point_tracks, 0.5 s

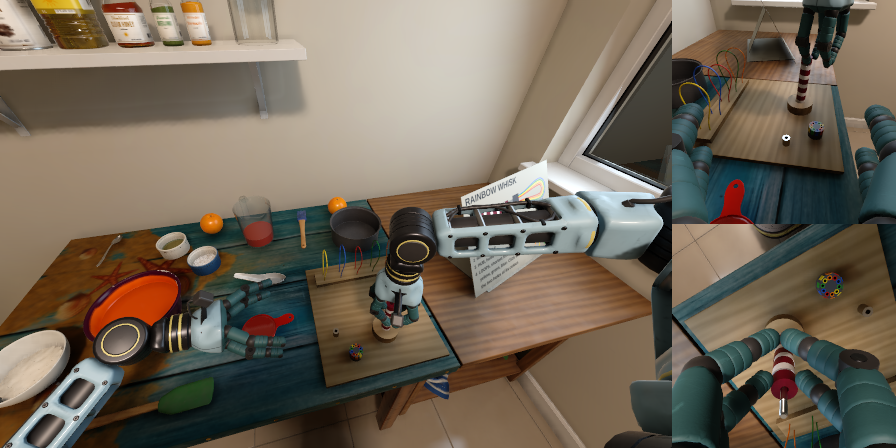R 114 186 521, 0 76 65, -97 -15 18, 0, tips 19 -10 131, 19 5 131, -19 17 131, -19 -16 131. L -128 179 489, 90 -3 44, 36 60 -71, 112, tips 19 66 131, 19 -66 131, -19 -66 131, -19 66 131. Base. Camera 1389, 0 -76 -65
0: (399.5, 276.4, 0.444)
1: (395.0, 313.6, 0.519)
2: (385.2, 311.5, 0.523)
3: (0.019, -0.010, 0.131)
4: (0.019, 0.005, 0.131)
5: (-0.019, 0.017, 0.131)
6: (-0.019, -0.016, 0.131)
10: (199.4, 327.3, 0.437)
11: (275.9, 346.7, 0.442)
12: (263.9, 288.0, 0.536)
13: (0.019, 0.066, 0.131)
14: (0.019, -0.066, 0.131)
15: (-0.019, -0.066, 0.131)
16: (-0.019, 0.066, 0.131)
base: (0.000, 0.000, 0.000)

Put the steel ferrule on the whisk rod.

0: (360.9, 300.2, 0.466)
1: (368.8, 328.1, 0.549)
2: (345.1, 335.1, 0.537)
3: (0.019, -0.025, 0.131)
4: (0.019, 0.026, 0.131)
5: (-0.019, 0.023, 0.131)
6: (-0.019, -0.023, 0.131)
10: (199.1, 327.5, 0.436)
11: (275.6, 346.8, 0.442)
12: (263.6, 288.1, 0.536)
